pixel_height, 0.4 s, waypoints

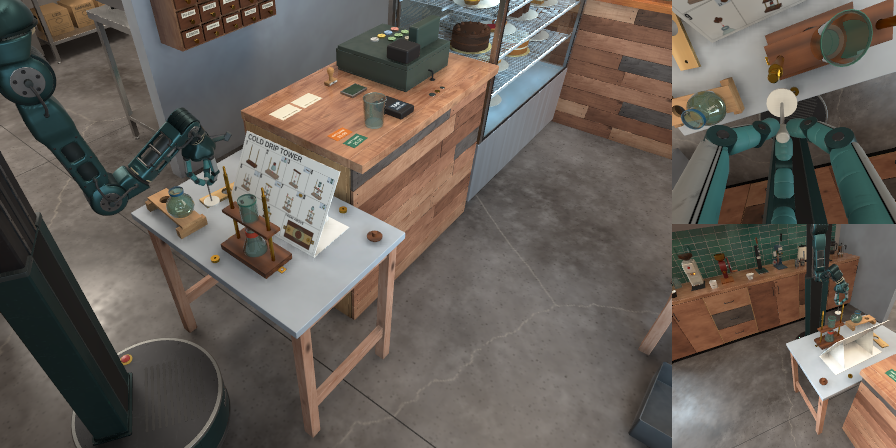R -414 882 1212, 0 100 0, 2 0 -100, 9, tips 0 -14 152, 10 6 153, -10 6 153. Base. Camera 1181, -2 66 75, 100 3 0

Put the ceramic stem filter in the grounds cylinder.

R227170341500509500491t500507497i489494494m511494494 B500500500
